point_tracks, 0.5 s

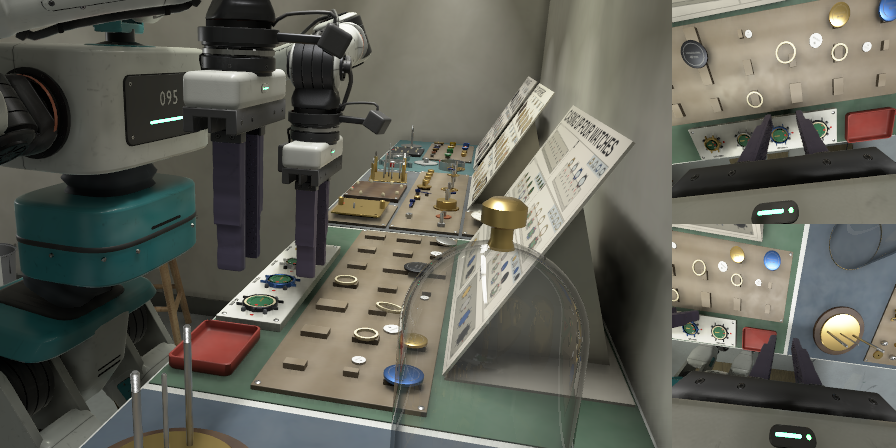R -91 25 602, -4 96 27, -23 26 -94, 29. L -33 51 863, -4 96 26, -23 25 -94, 44. Base. Camera 332, 4 -96 -27
0: (238.2, 121.9, 0.570)
1: (247.6, 242.0, 0.625)
2: (228.5, 257.3, 0.580)
10: (312.8, 173.5, 0.832)
11: (303.9, 268.2, 0.833)
12: (316.5, 253.8, 0.893)
base: (0.000, 0.000, 0.000)

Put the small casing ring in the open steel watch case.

0: (238.4, 121.4, 0.570)
1: (247.8, 241.6, 0.625)
2: (228.6, 256.9, 0.579)
10: (349.2, 168.7, 0.872)
11: (340.5, 258.9, 0.874)
12: (350.3, 245.6, 0.934)
